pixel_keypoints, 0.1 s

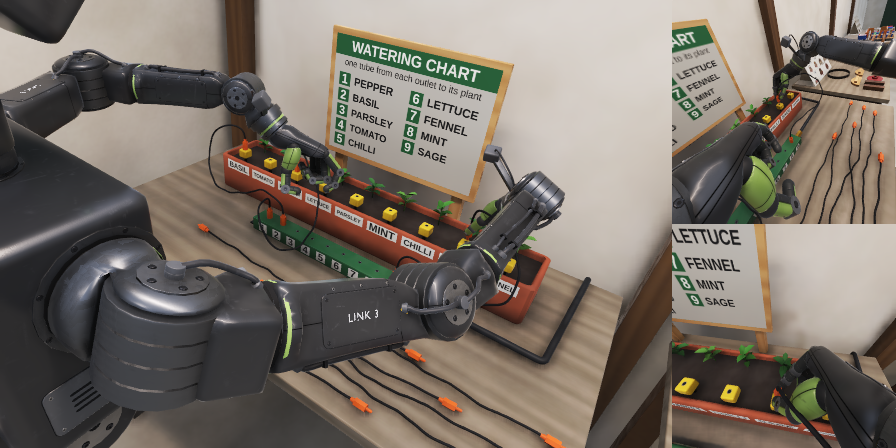R 284 9 933, -51 48 72, 69 -28 67, 3, tips 15 32 124, 16 56 126, 7 45 62, -10 43 56, -22 42 51. L -44 -53 854, 9 98 16, -96 12 -24, 26, tips 16 -18 106, 16 -75 108, 6 -43 74, -10 -40 66, -21 -39 60. Base. Camera 664, 8 -83 -56

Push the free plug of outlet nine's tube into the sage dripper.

R682460500633506502637502497t501511497i502489496m500500500r500500500l500500500 L470361500462459499489455501t500500501i501499500m500500500r500500500l500500499 B500500500
